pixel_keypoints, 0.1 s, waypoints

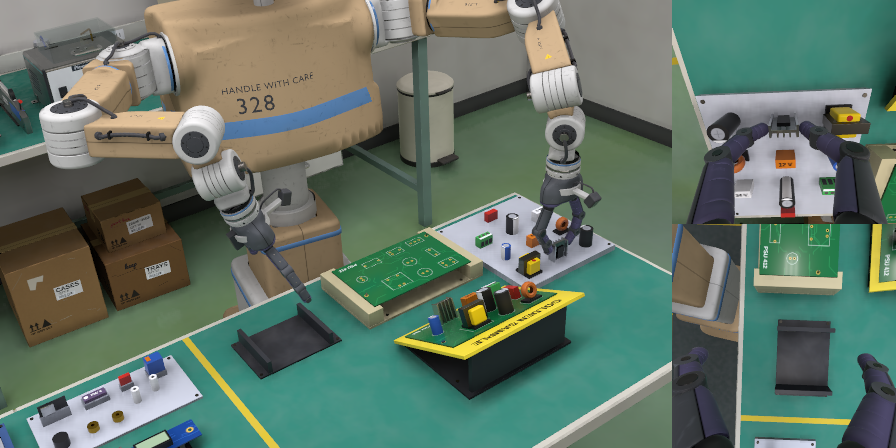R -96 87 1414, 35 69 63, 54 40 -74, 126, tips 0 -91 135, 0 90 136. L 417 34 1546, 8 86 51, -84 34 -43, 35, tips 0 26 146, 0 -26 147. Base. Camera 898, -8 -86 -51

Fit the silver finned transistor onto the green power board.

R414502500t500500499i500501500 L723440498713529501727518496t500496500i500505500 B500500499
